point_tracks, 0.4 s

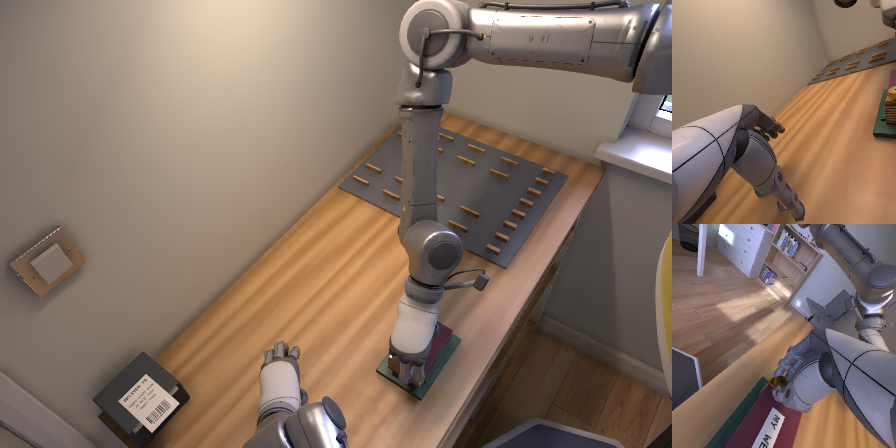R 147 255 929, 10 67 74, -44 69 -57, 10, tips 16 37 133, 26 64 135, 7 63 135, -11 47 60. L -67 292 940, 14 37 92, 27 88 -39, 104, tips 9 10 133, 25 -112 135, 6 -113 135, -11 -113 131. Base. Camera 956, -9 -66 -75
0: (418.3, 330.6, 0.841)
1: (419.7, 358.2, 0.937)
2: (413.9, 372.4, 0.920)
3: (0.016, 0.037, 0.133)
4: (0.026, 0.064, 0.135)
5: (0.007, 0.063, 0.135)
6: (-0.011, 0.047, 0.060)
10: (282.5, 377.5, 0.830)
11: (306.5, 418.6, 0.916)
12: (290.0, 350.3, 0.964)
13: (0.009, 0.010, 0.133)
14: (0.025, -0.112, 0.135)
15: (0.006, -0.113, 0.135)
16: (-0.011, -0.113, 0.131)
base: (0.000, 0.000, 0.000)

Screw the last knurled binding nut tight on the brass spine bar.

0: (419.2, 329.8, 0.842)
1: (421.6, 362.4, 0.932)
2: (411.1, 365.4, 0.930)
3: (0.016, 0.054, 0.127)
4: (0.024, 0.056, 0.132)
5: (0.007, 0.057, 0.132)
10: (282.5, 378.3, 0.828)
11: (306.5, 419.3, 0.914)
12: (289.9, 351.0, 0.963)
